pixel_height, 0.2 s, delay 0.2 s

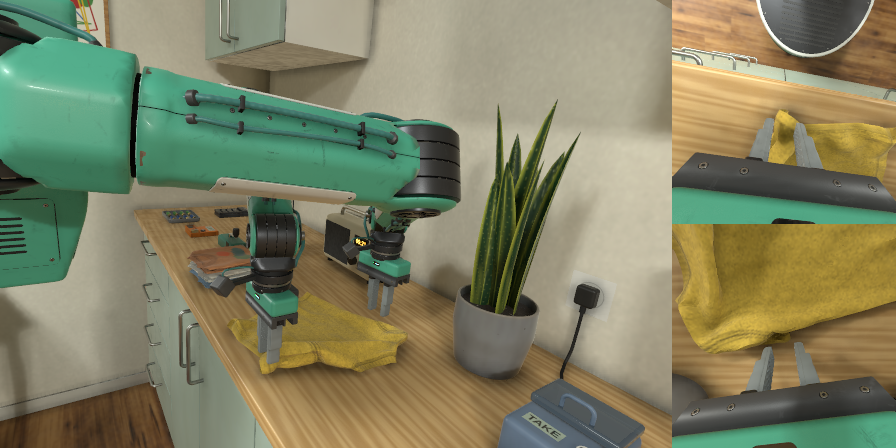R 126 389 810, 0 100 0, -66 -1 75, 27. L -86 393 618, 0 100 0, -55 0 84, 27. Camera 436, 2 25 97, 100 -8 0

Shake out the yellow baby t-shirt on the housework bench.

R376314028500500500500 L267358024500500500500
